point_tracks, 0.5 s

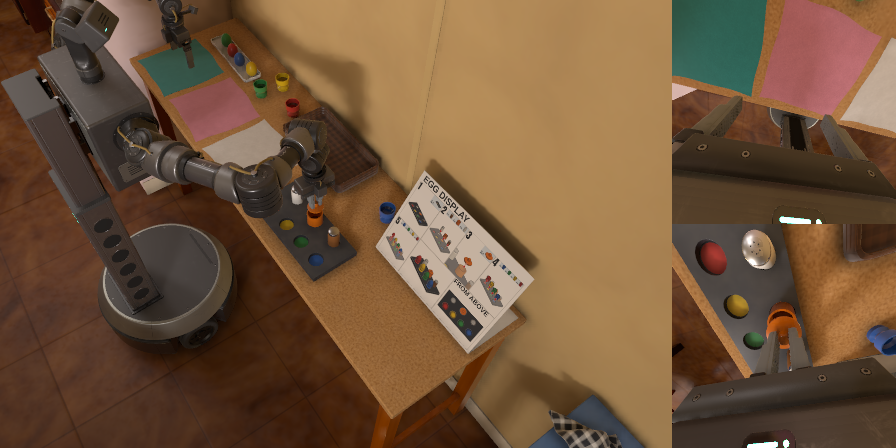R -62 -64 1727, 0 58 81, 84 -44 32, 15. L -524 -576 1964, -1 58 82, 60 65 -45, 110. Camera 1486, 1 -58 -82
0: (313.3, 175.6, 1.629)
1: (309.5, 204.1, 1.721)
2: (319.4, 199.2, 1.732)
10: (173.5, 23.9, 1.866)
11: (190.6, 64.2, 1.935)
12: (172.3, 44.3, 1.994)

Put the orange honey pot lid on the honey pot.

0: (312.2, 175.9, 1.632)
1: (308.7, 204.1, 1.725)
2: (317.8, 199.6, 1.735)
10: (173.6, 23.9, 1.866)
11: (190.7, 64.2, 1.935)
12: (172.3, 44.3, 1.994)
